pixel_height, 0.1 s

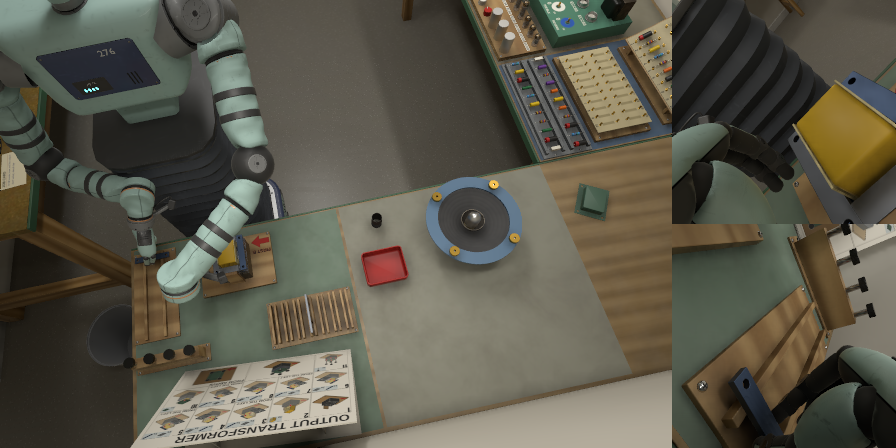R -580 1073 346, -33 94 -10, 21 -3 -98, 5, tips 12 26 105, 13 51 106, 5 36 62. L -398 999 307, -4 100 -2, 26 -1 -97, 44, tips 12 -11 104, 18 -68 105, 4 -67 105. Base. Camera 1097, -6 93 37, 100 7 0

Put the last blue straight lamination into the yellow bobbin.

R151256024500500500495t501509498i501492497m500500497 L200266110492507491492t500494500i500506500m500505500 B500500500
